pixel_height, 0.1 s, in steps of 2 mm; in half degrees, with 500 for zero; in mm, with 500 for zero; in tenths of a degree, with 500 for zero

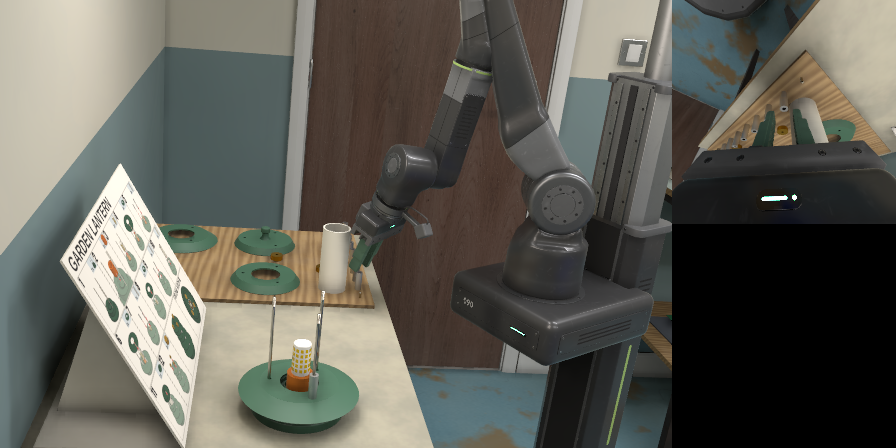R 100 592 1452, -29 93 21, -60 0 -80, 25. Base. Camera 1478, 3 34 94, 100 -9 0

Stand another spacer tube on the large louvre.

R359261443500500500501 B500500500
